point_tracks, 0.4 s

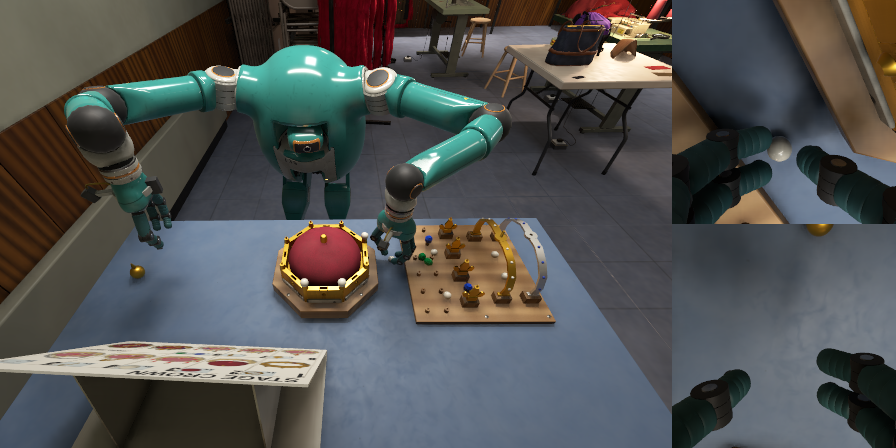R -374 18 640, 1 71 70, -27 -67 69, 40, tips 0 -29 146, 12 28 147, -12 28 147. L 138 75 760, 2 67 74, -84 -39 37, 14, tips 0 16 144, 12 -15 146, -12 -14 146. Base. Camera 1421, -2 -72 -70
0: (131.2, 186.4, 0.556)
1: (156.5, 241.7, 0.619)
2: (160.3, 222.2, 0.660)
3: (0.000, -0.029, 0.146)
4: (0.012, 0.028, 0.147)
5: (-0.012, 0.028, 0.147)
10: (395.8, 220.7, 0.671)
11: (383.7, 249.9, 0.766)
12: (396.0, 255.6, 0.754)
13: (0.000, 0.016, 0.144)
14: (0.012, -0.015, 0.146)
15: (-0.012, -0.014, 0.146)
base: (0.000, 0.000, 0.000)

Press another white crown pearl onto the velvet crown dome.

0: (131.2, 186.4, 0.556)
1: (156.5, 241.7, 0.619)
2: (160.4, 222.1, 0.660)
10: (395.6, 221.3, 0.671)
11: (382.9, 249.8, 0.768)
12: (397.1, 256.4, 0.753)
13: (0.000, 0.019, 0.146)
14: (0.012, -0.018, 0.147)
15: (-0.012, -0.018, 0.147)
